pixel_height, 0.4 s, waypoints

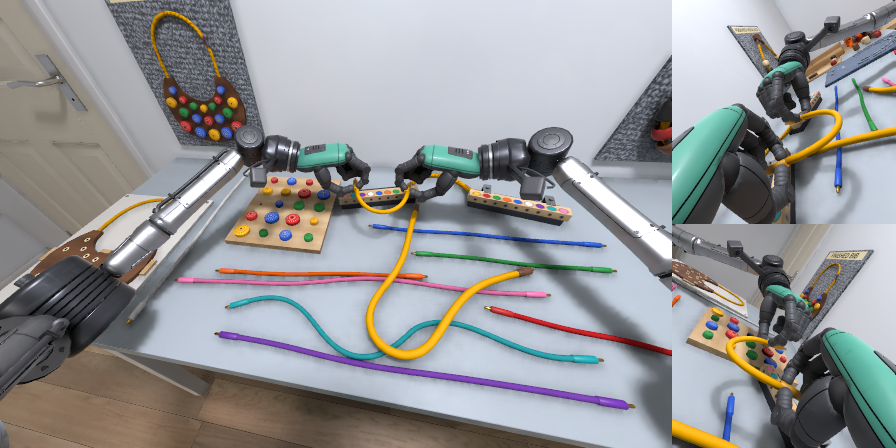R 121 296 391, -55 82 14, -75 -56 34, 0, tips 17 39 105, 19 56 108, 6 45 63, -10 43 56, -22 41 51. L 30 296 406, 57 82 -3, -82 57 -8, 0, tips 15 -38 106, 19 -55 108, 6 -45 62, -10 -43 56, -22 -41 51. Base. Head 10 27. Camera 380, -4 69 72, 100 5 0

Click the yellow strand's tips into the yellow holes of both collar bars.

R403192084500500500500t504522484i505478483m500500500r500500500l501499500 L357190084500500500500t506476482i506524481m500500500r500501500l500500500 B507414502 E500500
